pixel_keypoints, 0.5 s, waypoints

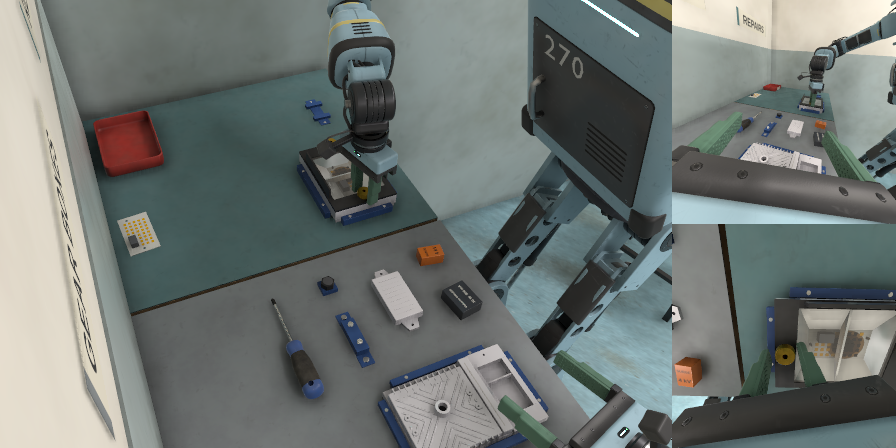R 56 -62 1198, -2 69 72, -61 -58 54, 35. L 251 199 771, -65 -51 57, 76 -34 56, 110. Base. Camera 873, 2 -69 -72

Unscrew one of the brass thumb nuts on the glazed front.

R531378500521463498534438502 L787840500728701500668776500 B500500500
